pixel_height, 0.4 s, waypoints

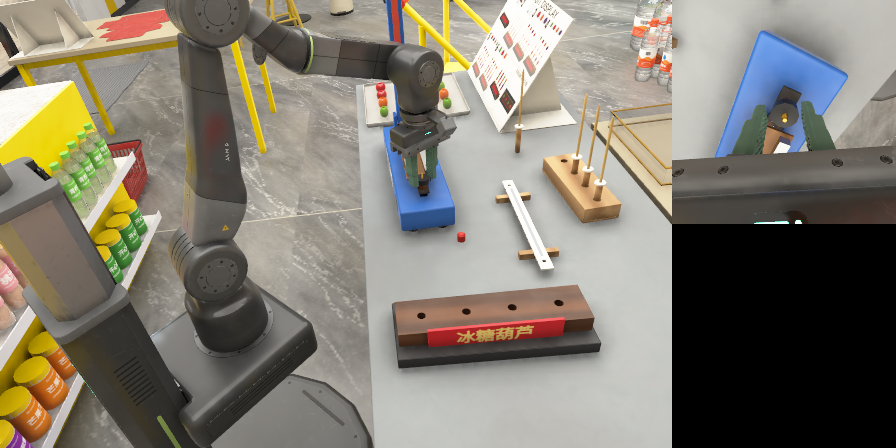R 92 567 874, 0 100 0, -85 0 -52, 35. Base. Camera 664, -9 60 79, 99 15 0

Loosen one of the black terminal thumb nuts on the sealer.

R421175097500581500500
